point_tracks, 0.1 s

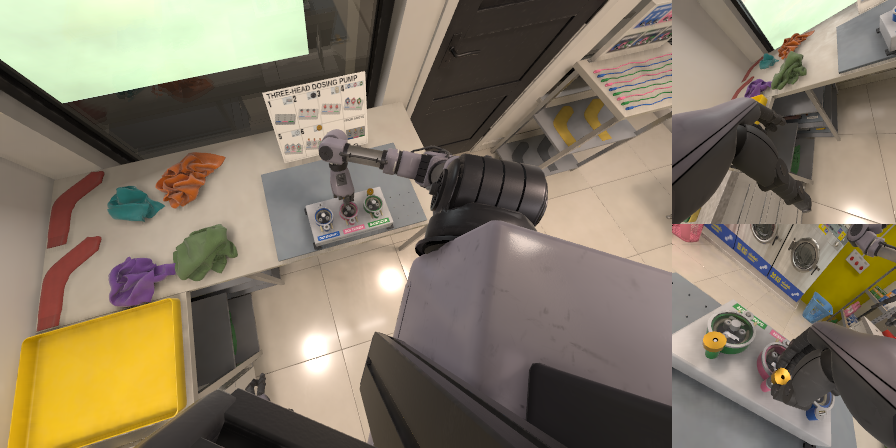R 40 -110 883, 0 32 95, 27 91 -31, 20, tips 14 28 124, 22 63 125, 5 63 125, -12 43 56, -28 40 51. L -164 459 596, 0 32 95, 78 60 -20, 96, tips 15 12 123, 26 -105 124, 5 -106 125, -16 -106 122, -40 -102 103. Base. Camera 1732, 0 -31 -95
0: (346.5, 179.7, 0.769)
1: (343.6, 190.6, 0.889)
2: (346.5, 199.4, 0.877)
3: (0.014, 0.028, 0.124)
4: (0.022, 0.063, 0.125)
5: (0.005, 0.063, 0.125)
6: (-0.012, 0.043, 0.056)
7: (-0.028, 0.040, 0.051)
10: (258.9, 418.6, 0.482)
11: (289.5, 412.4, 0.584)
12: (258.1, 379.5, 0.607)
13: (0.015, 0.012, 0.123)
14: (0.026, -0.105, 0.124)
15: (0.005, -0.106, 0.125)
16: (-0.016, -0.106, 0.122)
17: (-0.040, -0.102, 0.103)
base: (0.000, 0.000, 0.000)

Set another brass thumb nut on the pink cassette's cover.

0: (346.3, 181.5, 0.780)
1: (344.1, 193.6, 0.898)
2: (345.8, 199.0, 0.890)
3: (0.015, 0.043, 0.120)
4: (0.021, 0.056, 0.123)
5: (0.005, 0.054, 0.121)
6: (-0.012, 0.042, 0.056)
7: (-0.028, 0.041, 0.051)
10: (258.9, 418.7, 0.482)
11: (289.5, 412.4, 0.584)
12: (258.1, 379.5, 0.607)
